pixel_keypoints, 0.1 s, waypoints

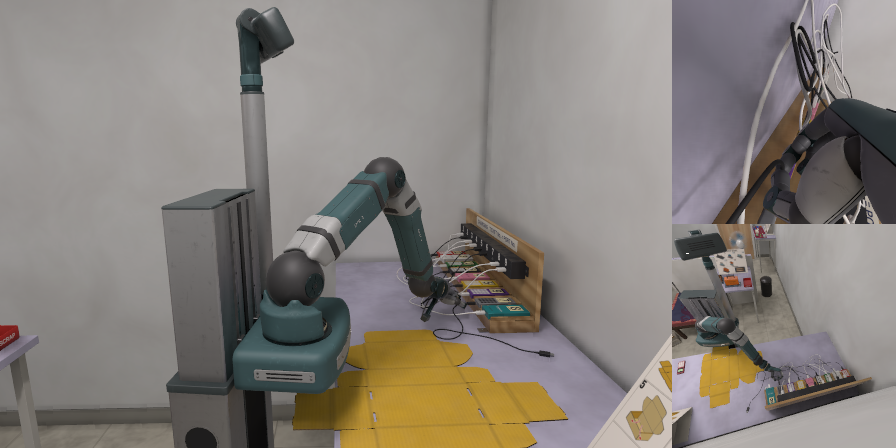R 398 248 1428, 87 44 20, -12 -20 97, 0, tips 18 38 107, 19 51 108, 6 44 74. Base. Camera 580, -3 -98 -20

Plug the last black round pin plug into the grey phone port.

R597594500630620500627616500t503520486i505482485m500500495 B500500500
